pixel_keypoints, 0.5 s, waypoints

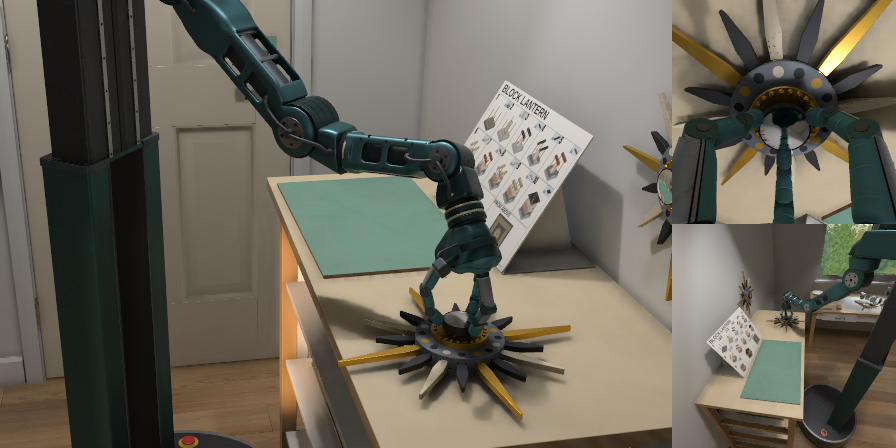R 196 145 1423, -3 92 39, -45 -36 82, 50, tips 0 -33 152, 30 17 152, -28 16 152. Base. Camera 742, 2 -92 -39

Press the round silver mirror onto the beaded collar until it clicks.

R631544504634660508614636500t500529487i464478479m535481480 B500500500
